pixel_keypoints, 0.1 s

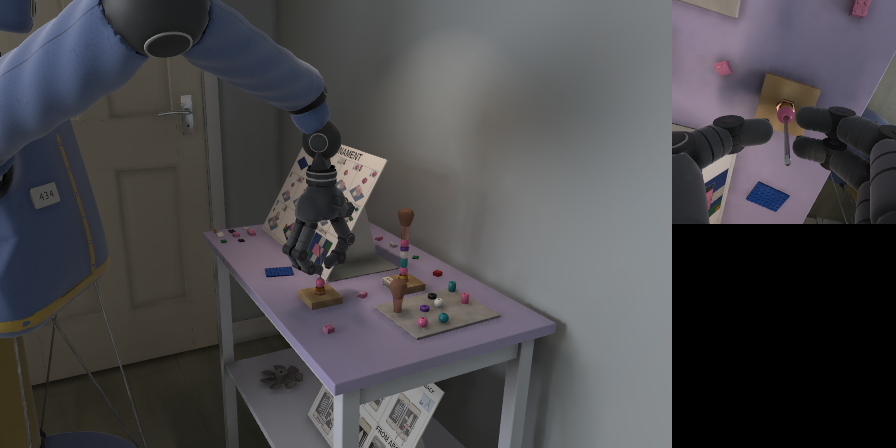R -30 91 1166, -1 95 30, -76 19 -62, 18, tips 0 -22 159, 15 19 160, -15 19 160. Base. Camera 508, 0 -95 -30

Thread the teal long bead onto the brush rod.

R488446484496529487479535483t500500500i500501500m500501500
